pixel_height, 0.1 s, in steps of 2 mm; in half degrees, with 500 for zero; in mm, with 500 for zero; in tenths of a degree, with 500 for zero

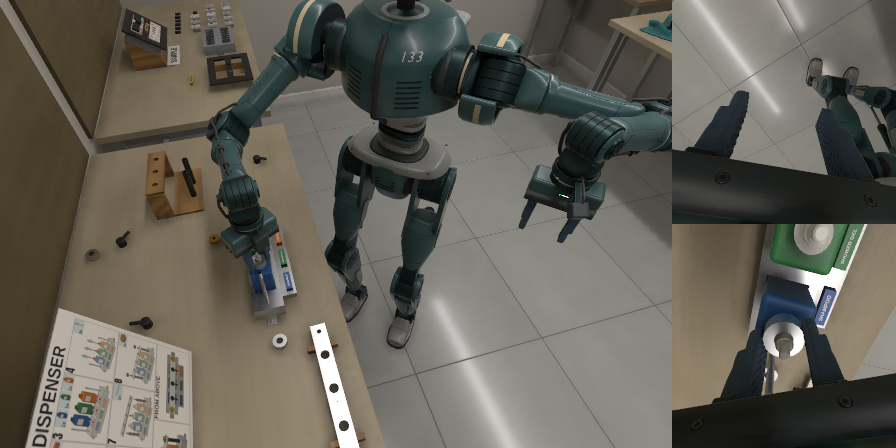R -191 731 551, 1 100 0, 74 0 68, 32. L 381 578 502, 0 100 1, -87 -1 50, 60. Base. Camera 1687, -1 74 67, 100 2 0

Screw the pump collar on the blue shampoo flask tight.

R258258478500500500506 L542227554 B500500500
